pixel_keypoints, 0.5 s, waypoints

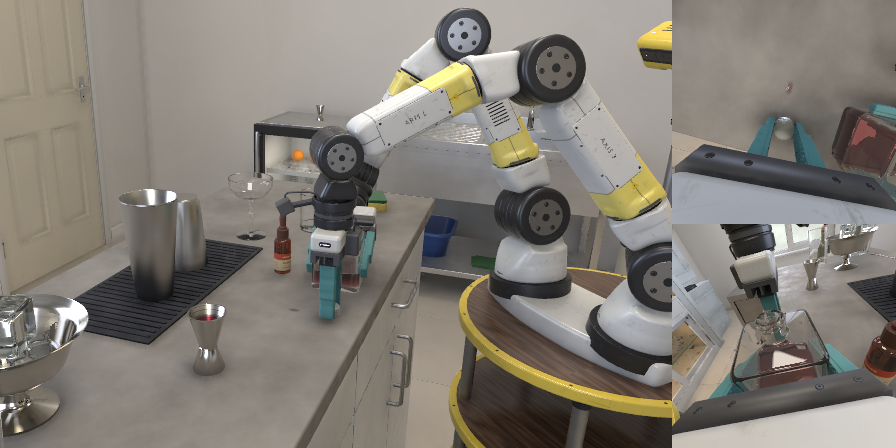R 2 78 1112, -16 70 -70, -99 -9 15, 88. L -10 137 1016, -4 94 33, 22 -31 93, 32. Camera 476, 4 -94 -33

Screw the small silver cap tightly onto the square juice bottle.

R510494500526566501475558500 L501452494500551480497558509
